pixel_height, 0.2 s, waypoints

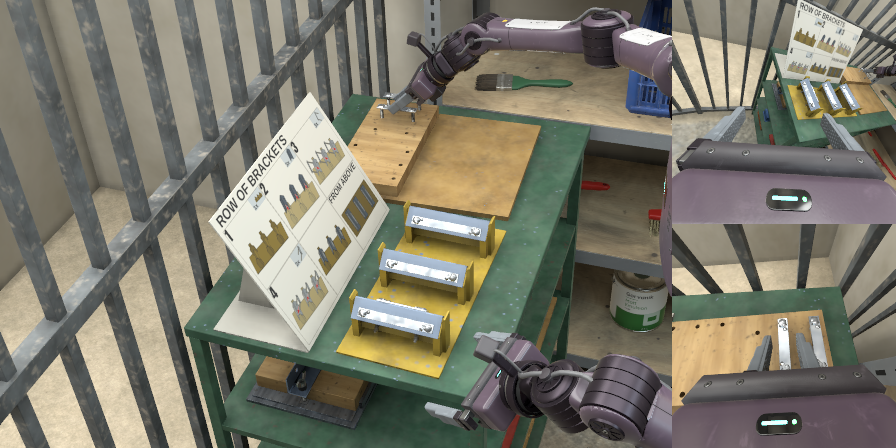R 35 1154 1869, -67 70 25, 34 0 94, 34. L 80 985 894, -54 51 67, 62 -30 72, 110. Base. Camera 1238, -6 62 78, 100 9 0

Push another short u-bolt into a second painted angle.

R396102083500501500466 L459374252 B500500500
